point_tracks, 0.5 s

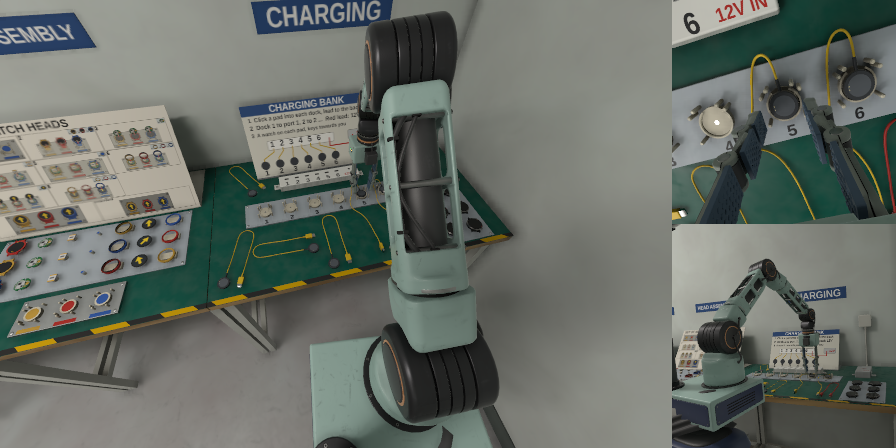R 91 -133 844, 0 60 80, 97 -19 14, 42. Base. Camera 650, 0 -61 -79
0: (364.8, 155.6, 0.748)
1: (352.7, 185.7, 0.840)
2: (370.1, 182.7, 0.848)
base: (0.000, 0.000, 0.000)

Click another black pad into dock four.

0: (356.1, 169.9, 0.667)
1: (343.1, 201.9, 0.758)
2: (363.6, 198.1, 0.767)
